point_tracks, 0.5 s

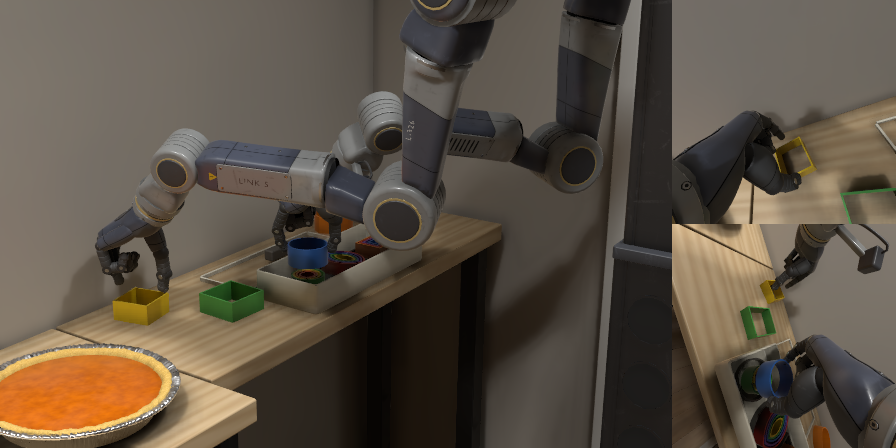R -43 31 1626, 2 79 61, -100 -2 5, 37, tips 15 11 124, 15 81 125, 7 45 63, -10 43 56, -22 42 51. L -284 81 1567, 8 89 45, 92 12 -39, 39, tips 15 -10 124, 15 -84 125, 6 -43 74, -10 -40 66, -22 -39 59. Base. Camera 611, -1 -95 -31
0: (303.1, 178.1, 1.553)
1: (325.0, 243.6, 1.625)
2: (287.2, 243.0, 1.628)
3: (0.015, 0.011, 0.124)
4: (0.015, 0.081, 0.125)
5: (0.007, 0.045, 0.063)
6: (-0.010, 0.043, 0.056)
7: (-0.022, 0.042, 0.051)
10: (125.3, 204.6, 1.513)
11: (156.3, 281.6, 1.555)
12: (121.9, 276.1, 1.578)
13: (0.015, -0.010, 0.124)
14: (0.015, -0.084, 0.125)
15: (0.006, -0.043, 0.074)
16: (-0.010, -0.040, 0.066)
17: (-0.022, -0.039, 0.059)
base: (0.000, 0.000, 0.000)

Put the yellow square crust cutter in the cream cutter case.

0: (303.2, 191.0, 1.558)
1: (320.4, 254.6, 1.632)
2: (293.0, 254.2, 1.634)
3: (0.016, 0.023, 0.123)
4: (0.016, 0.069, 0.124)
7: (-0.021, 0.041, 0.051)
10: (125.4, 209.1, 1.515)
11: (157.9, 286.1, 1.557)
12: (120.4, 280.0, 1.582)
13: (0.015, -0.007, 0.124)
14: (0.015, -0.088, 0.125)
16: (-0.010, -0.040, 0.065)
17: (-0.021, -0.040, 0.059)
